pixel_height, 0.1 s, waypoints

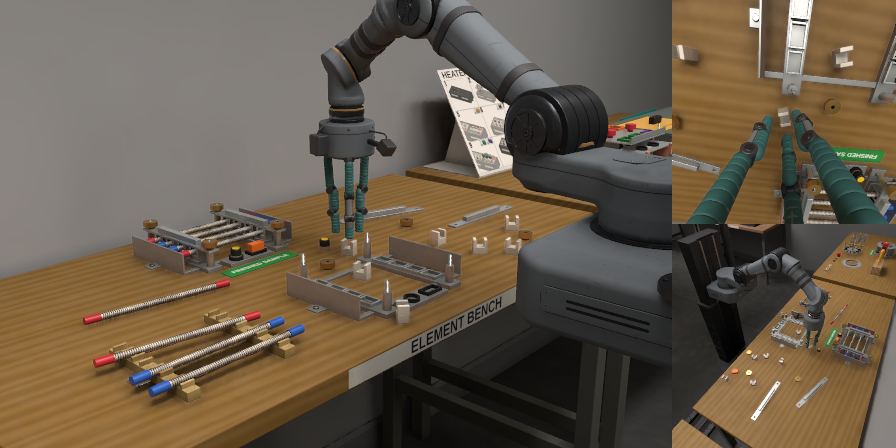R 17 433 1416, 0 100 -1, 7 -1 -100, 35. Base. Camera 487, 0 29 96, 100 1 0

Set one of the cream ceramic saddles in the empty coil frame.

R347231044500502500500 B500500500
